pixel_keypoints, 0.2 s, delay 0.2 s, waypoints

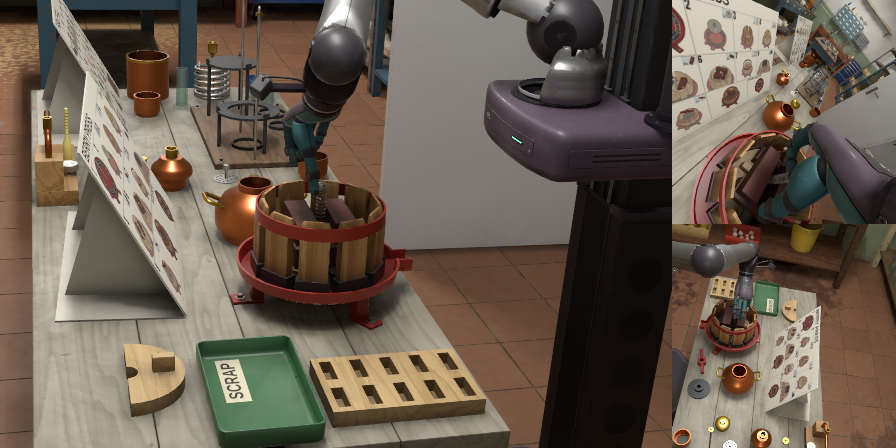R -50 -75 1678, 2 92 40, -36 -37 86, 67, tips 17 -7 124, 19 32 78, 4 119 124, -13 114 119, -29 107 101. Base. Camera 799, 6 -92 -39

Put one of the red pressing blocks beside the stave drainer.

R462359511474485513455456510t500500500i500500500m500499499r500500500l500502500 B500500500
